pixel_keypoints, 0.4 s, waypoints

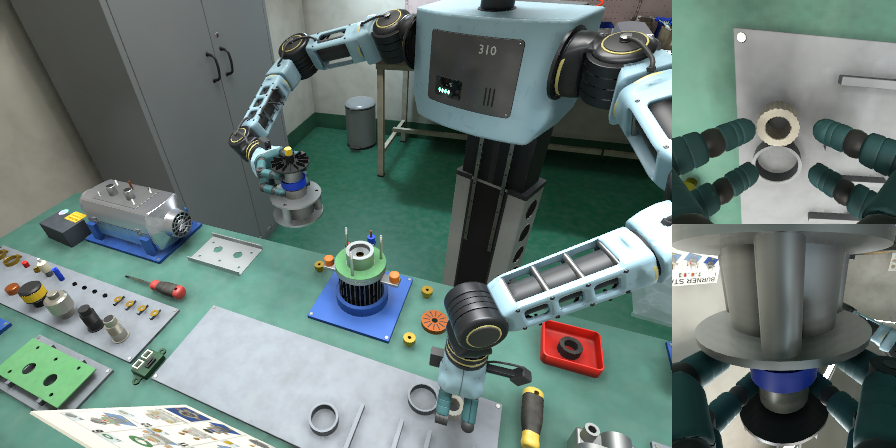R -91 -93 797, 58 47 -67, 81 -41 42, 41, tips 19 -29 130, 19 29 130, -19 25 130, -19 -26 130. L 199 296 644, 7 79 61, -34 59 -73, 36, tips 19 26 111, 19 -26 110, -19 -26 110, -19 26 110. Base. Camera 693, -8 -79 -61

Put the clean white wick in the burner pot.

R429401500446437503465425495t500524493i501461481m501465483r501533486 L624709533613789534617748526t500499500i500500500m500499500r500500500 B500500500
